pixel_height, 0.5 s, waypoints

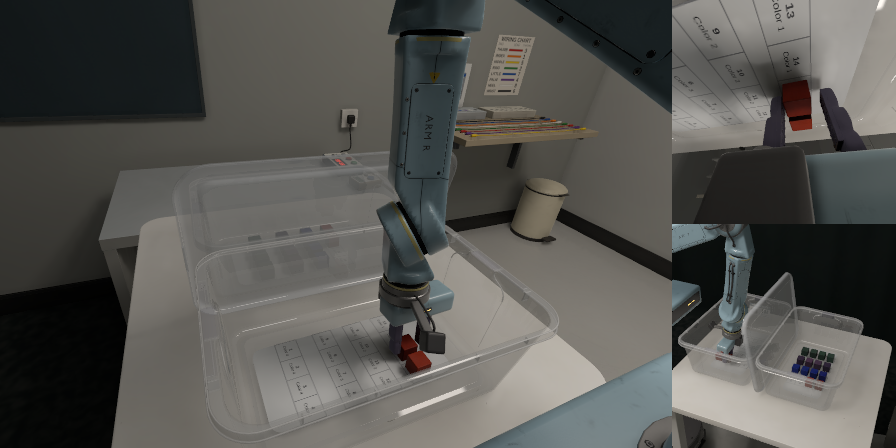R 120 411 371, 4 99 -10, 91 0 41, 36. Base. Camera 441, 3 49 87, 100 -6 0

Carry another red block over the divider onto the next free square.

R397343029500500500464
